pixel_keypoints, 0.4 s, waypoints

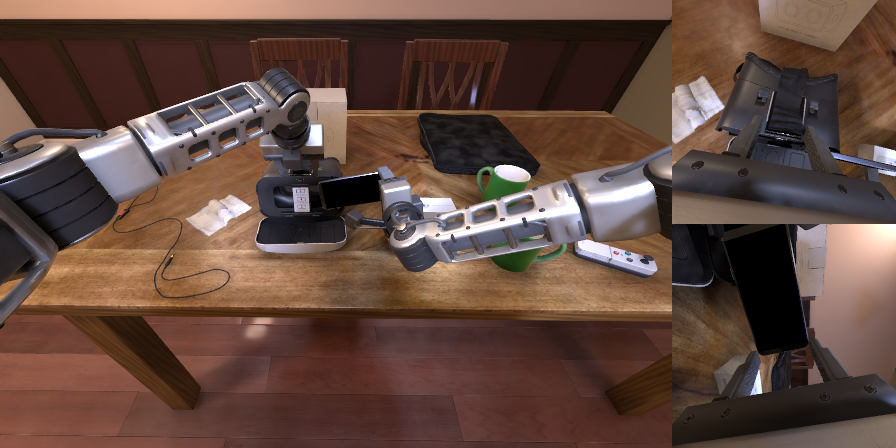R 105 -75 606, -6 -52 85, -18 -83 -52, 69. L -79 -119 610, -2 31 95, 100 -2 2, 58. Head -1 42. Camera 448, 0 -75 -66

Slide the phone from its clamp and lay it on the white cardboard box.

R568487492555469489552419497 L455366504479417502446418502 E501500
